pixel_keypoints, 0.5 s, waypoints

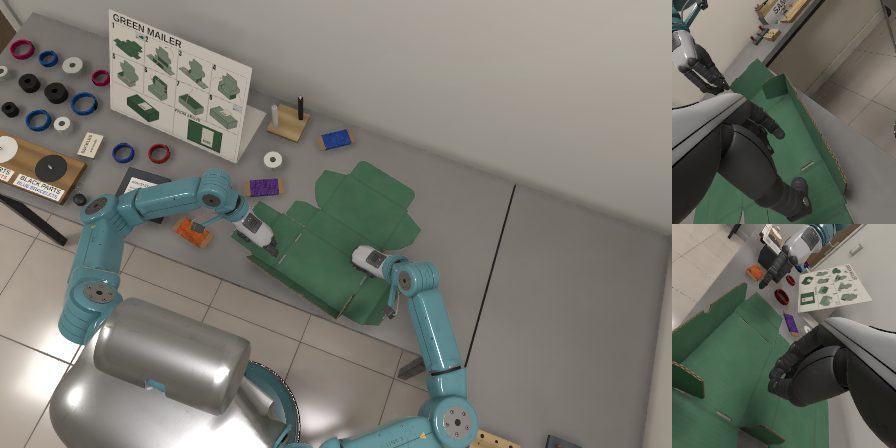R 66 105 1282, -6 24 97, -77 -62 11, 0, tips 16 42 123, 21 53 124, 4 50 122. L -190 56 1324, -4 37 93, -88 -46 15, 39, tips 16 -12 114, 15 -88 124, 6 -44 75. Base. Camera 1381, 5 -36 -93

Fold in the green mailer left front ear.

R503536572511548566503538568t500502500i499497499m500500500 L392533526391549523407563525t500494495i501511485m500500499 B500500500
